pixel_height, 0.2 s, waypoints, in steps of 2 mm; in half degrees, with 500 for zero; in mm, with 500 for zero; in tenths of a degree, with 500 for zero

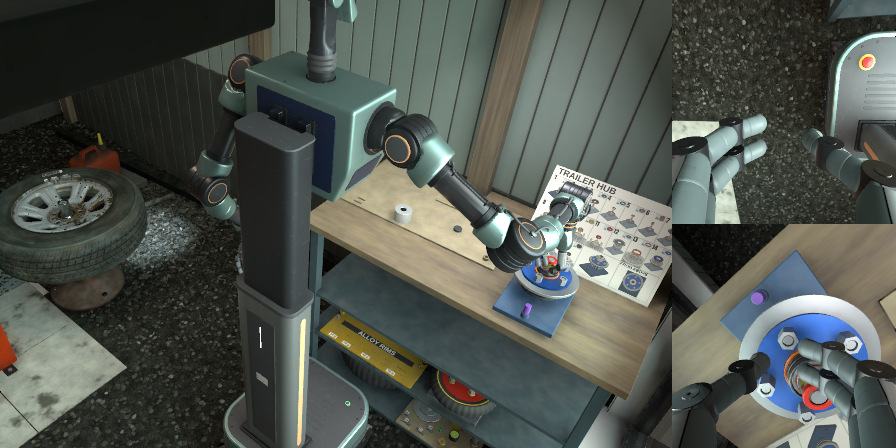R 648 1012 1140, 0 100 0, -30 0 96, 23, tips 0 -20 146, 12 20 147, -12 19 147. L -234 1369 1433, -11 99 6, 73 12 -67, 30, tips 0 24 145, 12 -23 147, -12 -23 147. Base. Camera 2028, 4 62 79, 100 -6 0

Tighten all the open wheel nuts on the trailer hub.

R550264513500530500502t500499500i500500500m500501500 L247272330500500500501t500500500i500500500m500500500 B500500500
